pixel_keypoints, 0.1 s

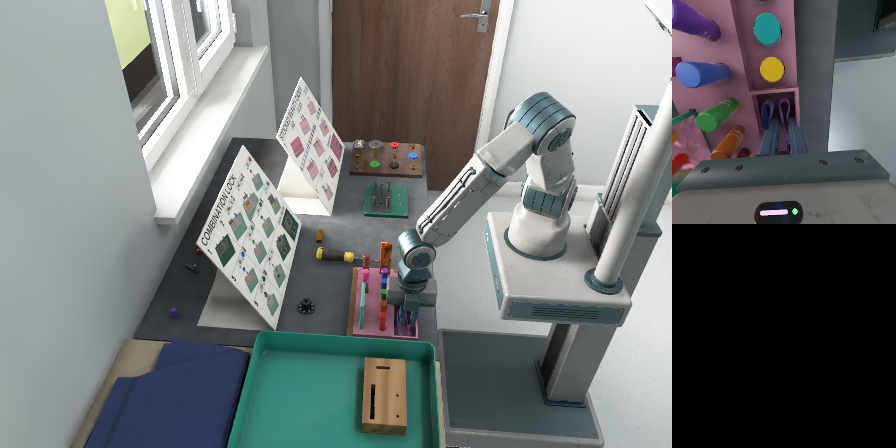R 172 230 1302, 0 79 61, 100 6 -8, 13. Base. Camera 1005, 0 -79 -61

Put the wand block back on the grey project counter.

R576578489565633490578634490 B500500500
